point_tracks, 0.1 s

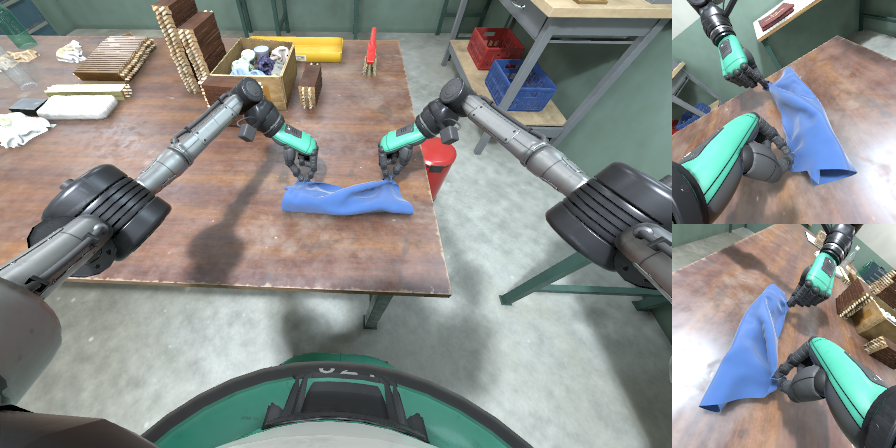R 137 -125 651, -1 66 75, -98 -16 13, 0, tips 11 42 124, 21 51 126, 6 45 63, -10 43 56, -22 42 51. L -81 -121 655, 1 67 74, -100 3 -1, 0, tips 16 -39 123, 17 -54 124, 7 -45 63, -10 -43 56, -22 -42 51. Base. Head 4 52. Camera 526, -1 -55 -83
0: (397.6, 130.7, 0.561)
1: (392.5, 174.9, 0.650)
2: (384.7, 173.9, 0.652)
3: (0.011, 0.042, 0.124)
4: (0.021, 0.051, 0.126)
5: (0.006, 0.045, 0.063)
6: (-0.010, 0.043, 0.056)
7: (-0.022, 0.042, 0.051)
10: (298.2, 132.5, 0.566)
11: (299.7, 176.2, 0.655)
12: (307.5, 176.0, 0.655)
13: (0.016, -0.039, 0.123)
14: (0.017, -0.054, 0.124)
15: (0.007, -0.045, 0.063)
16: (-0.010, -0.043, 0.056)
17: (-0.022, -0.042, 0.051)
base: (0.000, 0.000, 0.000)
head: (0.064, 0.903)

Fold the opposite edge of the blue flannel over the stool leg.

0: (397.5, 130.8, 0.561)
1: (392.5, 174.9, 0.650)
2: (384.7, 173.8, 0.652)
3: (0.016, 0.057, 0.118)
4: (0.019, 0.035, 0.119)
5: (0.007, 0.044, 0.063)
6: (-0.010, 0.043, 0.055)
10: (298.3, 132.8, 0.567)
11: (299.7, 176.3, 0.656)
12: (307.5, 176.1, 0.656)
13: (0.017, -0.051, 0.119)
14: (0.018, -0.044, 0.120)
16: (-0.011, -0.042, 0.056)
17: (-0.021, -0.041, 0.051)
base: (0.000, 0.000, 0.001)
